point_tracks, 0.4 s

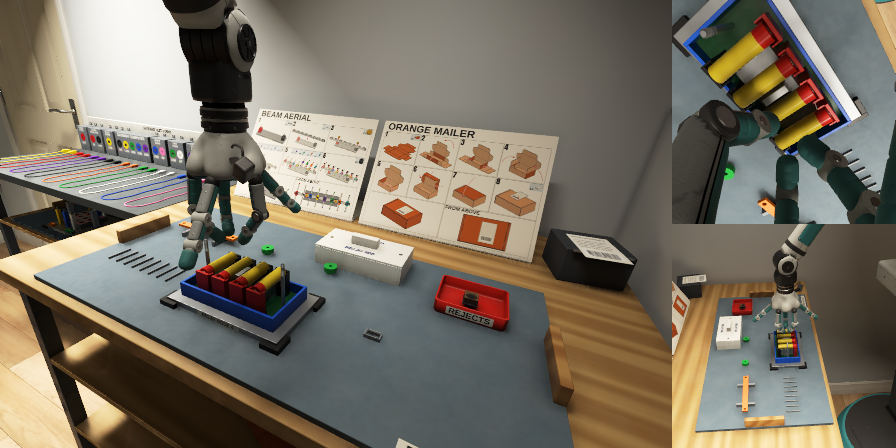R -154 13 488, -5 92 38, -89 -22 40, 23, tips 0 -19 146, 113 -37 129, 12 13 147, -10 19 147, -113 -37 129. Base. Camera 338, 5 -92 -38
0: (226.3, 151.1, 0.442)
1: (243.4, 234.8, 0.480)
2: (221.5, 228.3, 0.497)
3: (0.000, -0.019, 0.146)
4: (0.113, -0.037, 0.129)
5: (0.012, 0.013, 0.147)
6: (-0.010, 0.019, 0.147)
7: (-0.113, -0.037, 0.129)
base: (0.000, 0.000, 0.000)

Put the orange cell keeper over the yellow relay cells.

0: (218.0, 141.8, 0.485)
1: (232.0, 221.3, 0.515)
2: (216.9, 212.0, 0.548)
3: (0.000, -0.023, 0.146)
4: (0.113, -0.037, 0.130)
5: (0.015, 0.018, 0.147)
6: (-0.013, 0.021, 0.147)
